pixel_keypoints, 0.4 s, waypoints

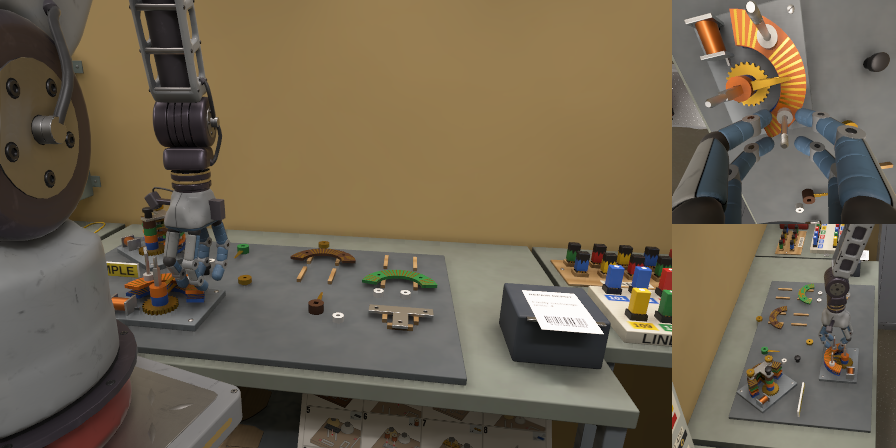R -227 86 767, 0 95 30, 32 -28 90, 25, tips 18 -20 147, 18 21 147, -18 20 147, -18 -20 147. Base. Camera 388, 1 -95 -31

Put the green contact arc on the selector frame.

R359412478354529469376512489t500492500i500508500m500508500r500492500 B500500500
